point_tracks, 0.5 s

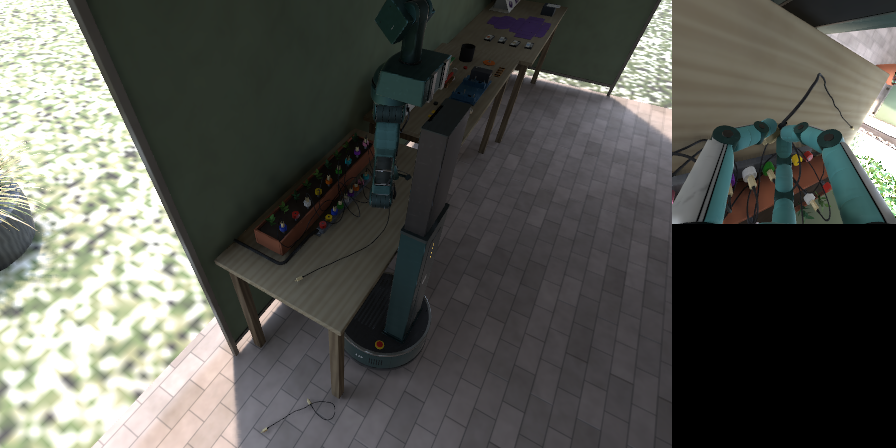R 206 -122 1762, -23 92 32, -68 9 -72, 4, tips 0 -19 153, 4 2 148, -7 4 149. Base. Camera 2154, -1 -68 -73
0: (387.6, 170.7, 1.723)
1: (382.0, 196.1, 1.771)
2: (378.8, 196.3, 1.754)
3: (0.000, -0.019, 0.153)
4: (0.004, 0.002, 0.148)
5: (-0.007, 0.004, 0.149)
base: (0.000, 0.000, 0.000)

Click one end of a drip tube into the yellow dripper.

0: (398.6, 168.6, 1.775)
1: (398.3, 191.3, 1.850)
2: (387.1, 191.2, 1.835)
3: (0.000, 0.020, 0.126)
4: (-0.026, -0.016, 0.116)
5: (0.025, -0.015, 0.115)
